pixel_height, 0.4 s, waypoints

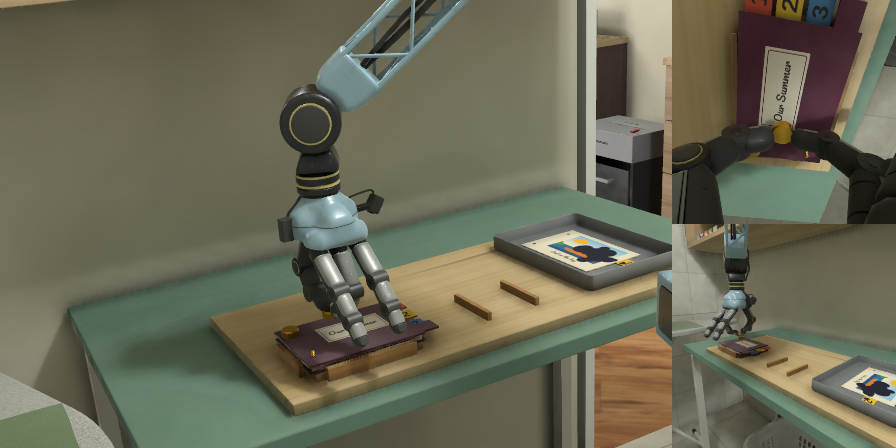R -50 490 1115, 1 100 0, 52 0 -85, 16, tips 0 -22 159, 30 122 159, 0 17 160, -30 124 157. Camera 574, -3 31 95, 100 9 0

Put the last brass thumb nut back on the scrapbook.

R309328087499417500485t500507497i500499500m500490495r500500500
